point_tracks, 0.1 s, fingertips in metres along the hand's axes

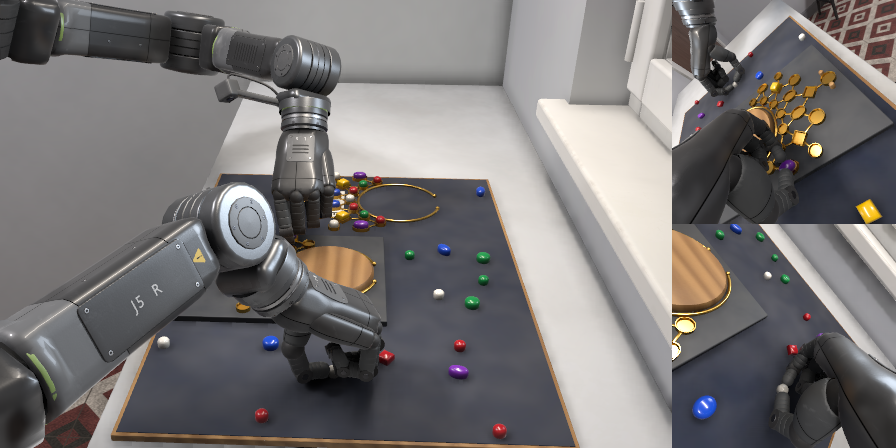R -1 154 726, -1 88 48, 95 -14 27, 1, tips 18 35 107, 18 59 108, 7 43 74, -10 40 66, -22 39 59. L -57 18 944, 0 88 48, 3 -48 87, 2, tips 18 -35 106, 18 -58 108, 6 -45 63, -10 -43 56, -22 -42 51. Base. Camera 491, 1 -88 -48
0: (334.1, 276.2, 0.668)
1: (323.5, 379.6, 0.723)
2: (343.5, 375.5, 0.729)
3 thumb: (0.018, 0.035, 0.107)
4 index: (0.018, 0.059, 0.108)
5 middle: (0.007, 0.043, 0.074)
6 ring: (-0.010, 0.040, 0.066)
7 little: (-0.022, 0.039, 0.059)
10: (288.2, 151.6, 0.886)
11: (291.5, 232.9, 0.953)
12: (290.2, 241.3, 0.934)
13 thumb: (0.018, -0.035, 0.106)
14 index: (0.018, -0.058, 0.108)
15 middle: (0.006, -0.045, 0.063)
16 ring: (-0.010, -0.043, 0.056)
17 little: (-0.022, -0.042, 0.051)
base: (0.000, 0.000, 0.000)

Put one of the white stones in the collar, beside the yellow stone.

0: (334.2, 276.8, 0.669)
1: (323.1, 380.2, 0.724)
2: (343.9, 375.9, 0.729)
4 index: (0.018, 0.058, 0.108)
5 middle: (0.007, 0.043, 0.073)
7 little: (-0.021, 0.039, 0.059)
10: (288.2, 152.4, 0.886)
11: (291.6, 233.0, 0.955)
12: (290.1, 242.6, 0.933)
13 thumb: (0.018, -0.032, 0.106)
14 index: (0.018, -0.060, 0.108)
17 little: (-0.022, -0.042, 0.050)
